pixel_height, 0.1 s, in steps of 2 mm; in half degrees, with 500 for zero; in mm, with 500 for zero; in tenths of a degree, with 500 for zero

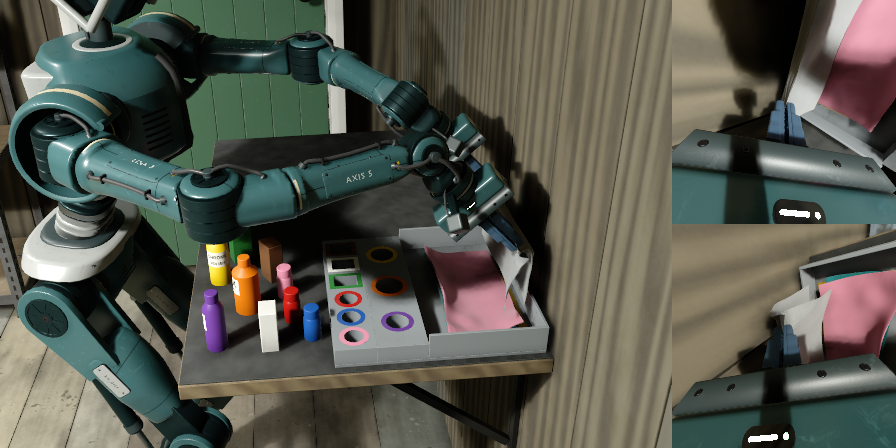R 249 618 1010, 68 73 5, -73 68 -4, 2. L 240 617 1200, 68 73 5, -73 68 -5, 2. Base. Camera 1608, -2 50 87, 100 3 0

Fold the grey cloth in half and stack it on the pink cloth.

R518239494500500497498 L490182495500500497498 B500500500
